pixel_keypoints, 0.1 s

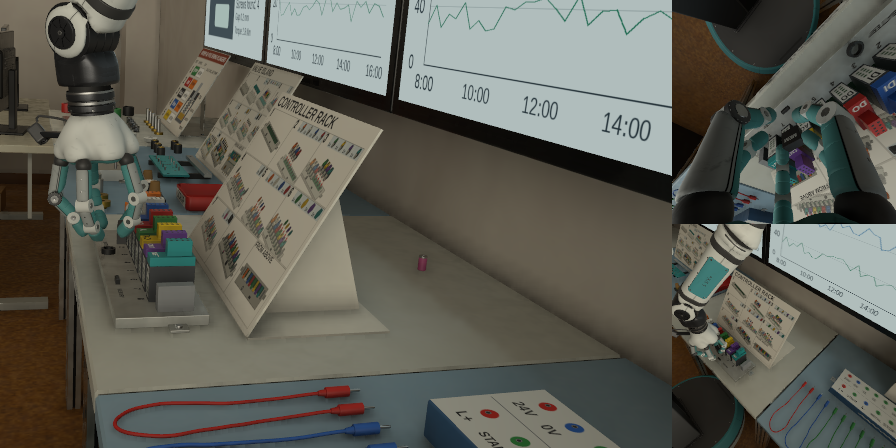R -307 0 1077, 3 96 28, 98 -9 18, 43, tips 0 -29 147, 27 -9 147, 20 23 147, -19 23 147, -27 -9 147. Base. Camera 1160, 9 -97 -24

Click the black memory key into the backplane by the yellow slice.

R252399498246534498284526500t500500500i500500500m486497496r513498496l500500500 B500500500
